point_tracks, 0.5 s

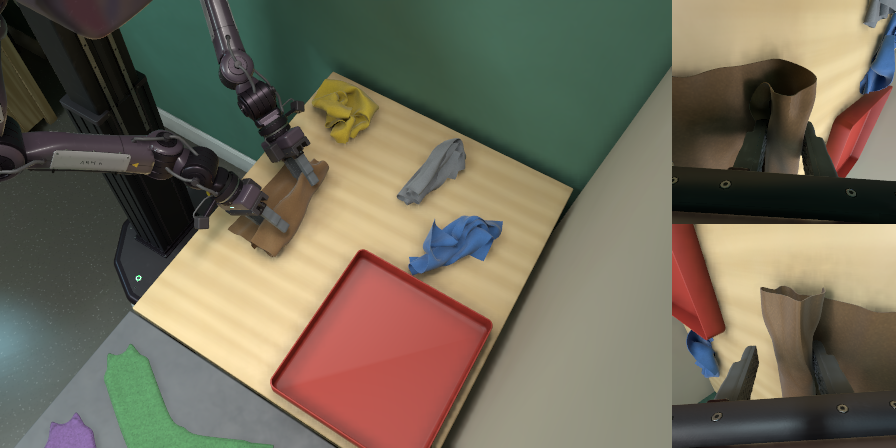R -131 4 1276, 65 54 53, -62 -1 78, 50. L -63 -98 1341, 51 80 32, 58 -4 -81, 30. Base. Camera 1957, 2 -48 -88
0: (232.2, 192.7, 1.212)
1: (283.0, 224.9, 1.248)
2: (265.3, 224.6, 1.303)
10: (278.0, 134.1, 1.303)
11: (313.0, 178.1, 1.320)
12: (300.9, 180.4, 1.361)
base: (0.000, 0.000, 0.000)

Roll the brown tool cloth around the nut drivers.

0: (245.9, 197.6, 1.188)
1: (293.1, 231.7, 1.246)
2: (266.1, 224.8, 1.299)
10: (278.4, 134.2, 1.303)
11: (313.3, 178.2, 1.321)
12: (301.3, 180.4, 1.362)
